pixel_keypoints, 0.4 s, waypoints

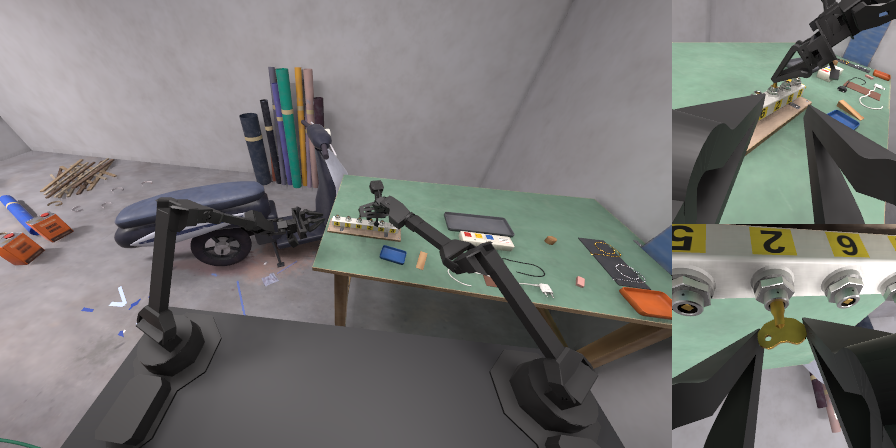R 155 -39 974, -12 15 98, -98 12 -14, 26. L -58 -24 880, 94 -19 29, 34 63 -70, 26. Camera 1514, 0 -75 -66

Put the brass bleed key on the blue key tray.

R540479498538485497530485502 L454498500486495500483484500
